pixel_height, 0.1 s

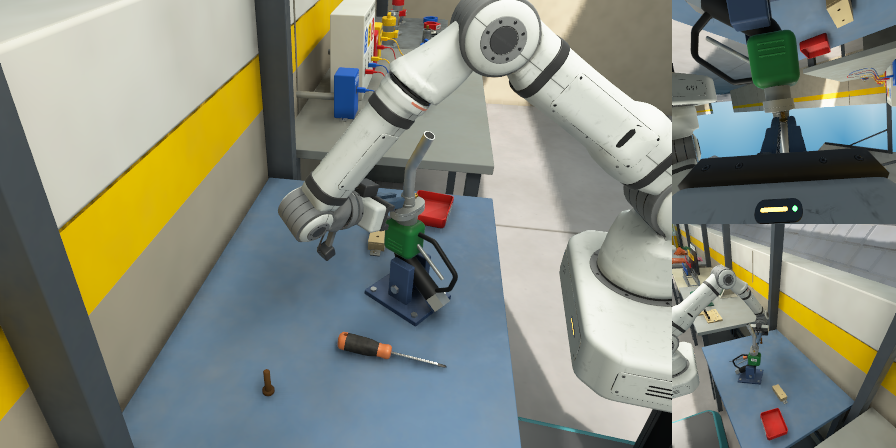R 109 501 844, 70 28 66, -68 -5 73, 10. Base. Camera 744, 0 55 84, 100 0 0

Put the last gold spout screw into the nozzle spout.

R393200241500500500497 B500500500
